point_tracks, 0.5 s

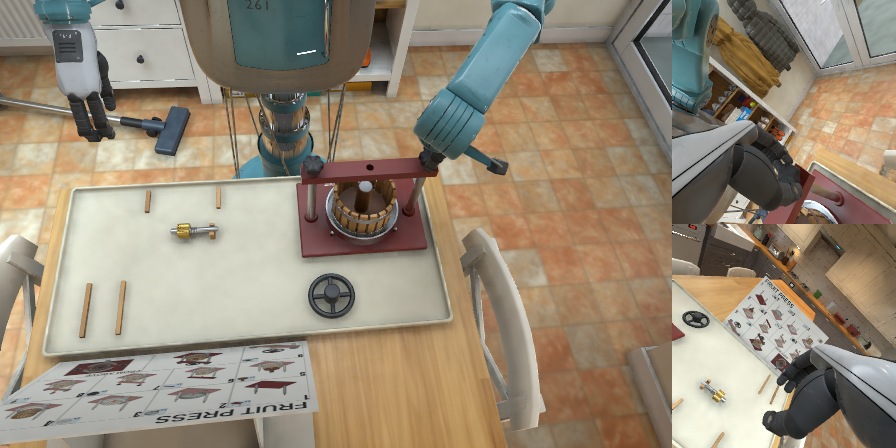R -341 -159 713, -7 48 88, 9 88 -47, 39, tips 15 20 124, 22 74 126, 4 73 125. L 165 -116 817, -9 47 88, -27 84 -48, 26, tips 15 -26 124, 21 -66 125, 4 -67 125. Base. Camera 860, 6 -48 -88
0: (72.3, 52.7, 0.608)
1: (108.3, 101.4, 0.727)
2: (103.1, 131.8, 0.699)
3: (0.015, 0.020, 0.124)
4: (0.022, 0.074, 0.126)
5: (0.004, 0.073, 0.125)
10: (453.0, 107.3, 0.712)
11: (429.2, 165.7, 0.806)
12: (433.8, 145.1, 0.828)
13: (0.015, -0.026, 0.124)
14: (0.021, -0.066, 0.125)
15: (0.004, -0.067, 0.125)
base: (0.000, 0.000, 0.000)

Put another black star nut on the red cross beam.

0: (71.9, 52.8, 0.608)
1: (108.1, 101.4, 0.727)
2: (102.8, 132.0, 0.699)
3: (0.015, 0.019, 0.124)
4: (0.021, 0.074, 0.126)
10: (452.3, 108.4, 0.713)
11: (429.2, 167.5, 0.807)
12: (432.8, 145.4, 0.830)
13: (0.014, -0.025, 0.124)
14: (0.022, -0.068, 0.125)
15: (0.004, -0.068, 0.126)
